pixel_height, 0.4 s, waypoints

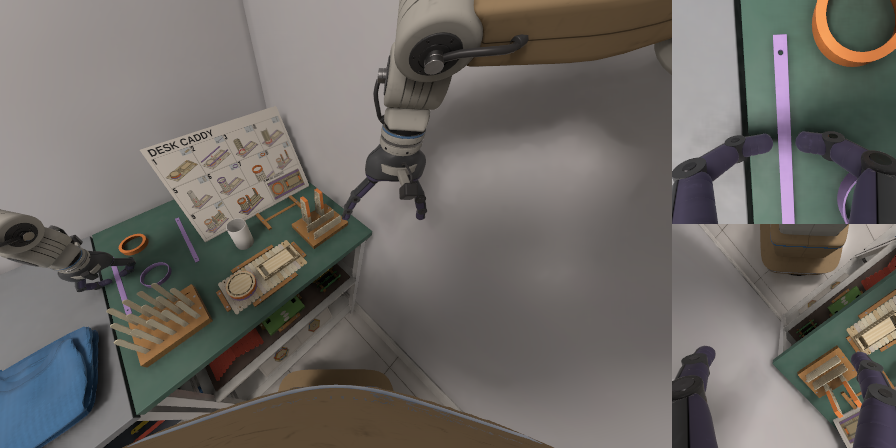R 95 324 302, 0 100 0, -100 0 0, 126, tips 0 -74 146, 0 74 147. L -621 588 295, -18 96 19, 74 0 67, 19, tips 0 18 130, 0 -17 130. Base. Head 0 49. Camera 591, 0 76 65, 100 0 0

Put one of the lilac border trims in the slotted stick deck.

R382213267i500500500 L118278000500500500499t500501499i500500500
